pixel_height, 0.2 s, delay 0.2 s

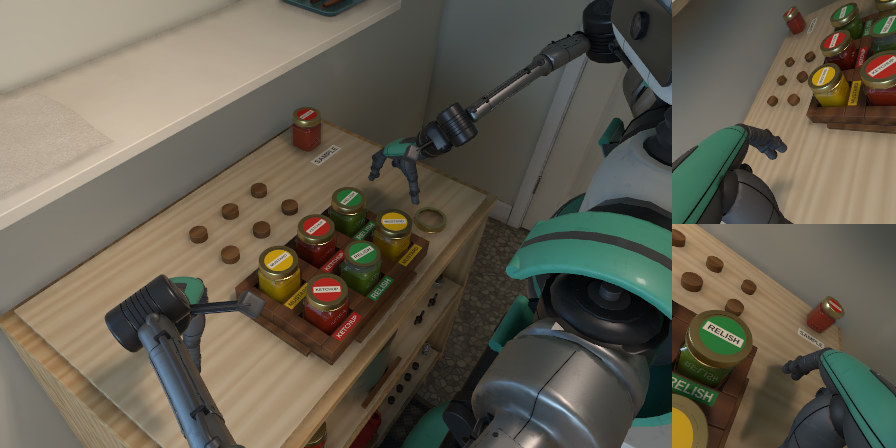R 153 692 850, 0 100 -1, -71 1 71, 96, tips 15 -10 123, 24 104 125, 6 104 126, -10 40 66, -21 39 59. L -173 623 419, 0 100 0, 15 0 -99, 90, tips 15 6 124, 23 -99 125, 6 -99 126, -10 -40 66, -22 -39 60. Base. Camera 812, 3 69 72, 100 -4 0

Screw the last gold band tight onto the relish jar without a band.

R411195090500427501500t500500500i501500501m500501500r500500500l500500500 L195334189500500500501t500500500i500500500m500500500r500500499l500500500
